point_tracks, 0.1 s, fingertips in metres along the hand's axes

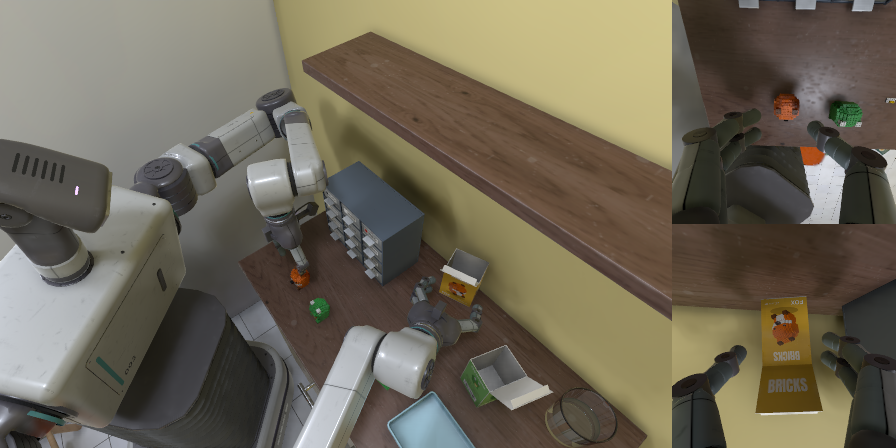R 234 149 726, 55 -27 79, -81 -40 43, 83, tips 0 -51 146, 12 49 147, -12 49 147. L -96 77 810, 8 63 77, 56 61 -56, 51, tips 0 35 145, 12 -33 147, -12 -33 147. Camera 761, -10 -64 -77
0: (430.6, 326.0, 0.631)
1: (475.7, 309.6, 0.704)
2: (427.3, 284.6, 0.748)
3 thumb: (0.000, -0.051, 0.146)
4 index: (0.012, 0.049, 0.147)
5 middle: (-0.012, 0.049, 0.147)
10: (282.0, 223.8, 0.717)
11: (300.4, 268.0, 0.790)
12: (285.1, 247.1, 0.830)
13 thumb: (0.000, 0.035, 0.145)
14 index: (0.012, -0.033, 0.147)
15 middle: (-0.012, -0.033, 0.147)

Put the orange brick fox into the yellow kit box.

0: (434.1, 320.6, 0.642)
1: (477.7, 304.6, 0.716)
2: (429.7, 280.6, 0.759)
4 index: (0.012, 0.050, 0.147)
5 middle: (-0.012, 0.050, 0.147)
10: (283.2, 228.0, 0.725)
11: (302.0, 271.2, 0.797)
12: (286.1, 250.5, 0.837)
13 thumb: (0.000, 0.035, 0.146)
